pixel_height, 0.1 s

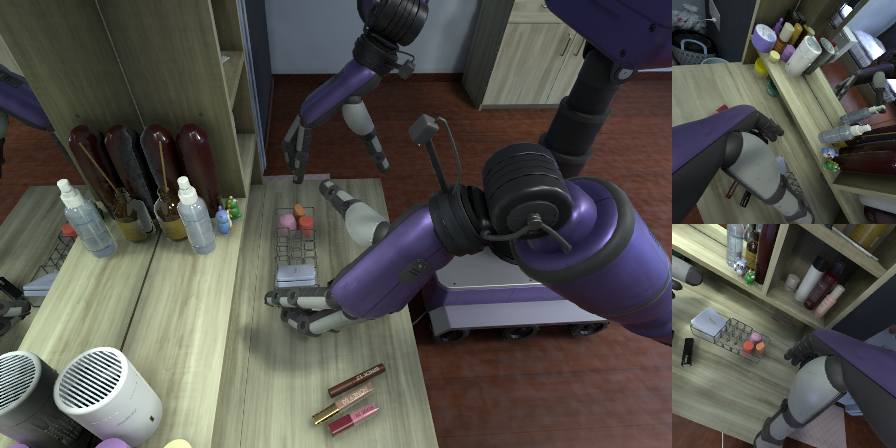R 21 569 724, 17 98 -12, -98 17 3, 168, tips 26 -19 216, 37 182 218, 7 183 219, -22 184 213, -49 181 180. L -39 487 419, -61 43 66, 39 -57 73, 168, tips 26 19 216, 37 -183 218, 7 -183 219, -22 -184 213, -49 -181 180. Camera 659, 2 72 69, 100 -2 0

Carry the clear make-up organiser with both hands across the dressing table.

R338171086499501501500t500500500m500500500 L302244171503496500500
